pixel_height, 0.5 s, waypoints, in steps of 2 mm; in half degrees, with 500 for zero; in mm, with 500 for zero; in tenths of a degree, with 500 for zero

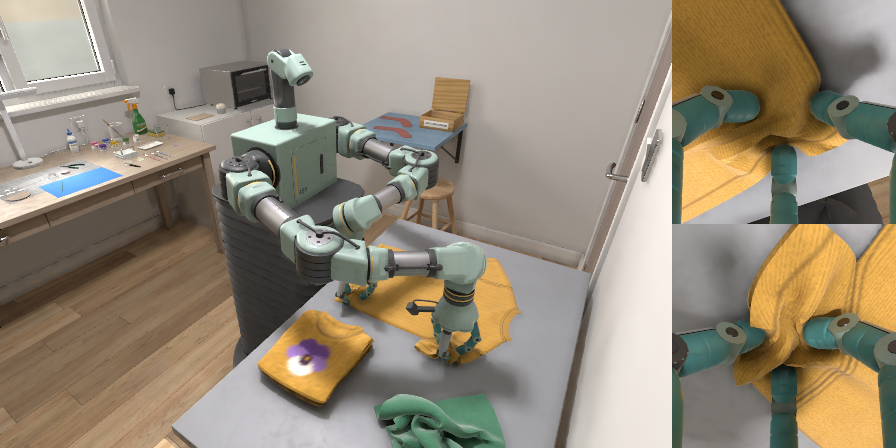R 237 689 628, 0 100 0, 57 0 82, 28, tips 0 -22 144, 19 11 144, -19 11 144. L 28 689 817, 0 100 0, -57 0 -82, 37, tips 0 27 145, 23 -13 144, -23 -13 144. Base. Camera 1483, -1 50 87, 100 2 0

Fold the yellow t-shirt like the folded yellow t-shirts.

R448349396500500500528t500486503i512508503m488507503 L352295396500500500492t500496500i496502501m503501501 B500500500
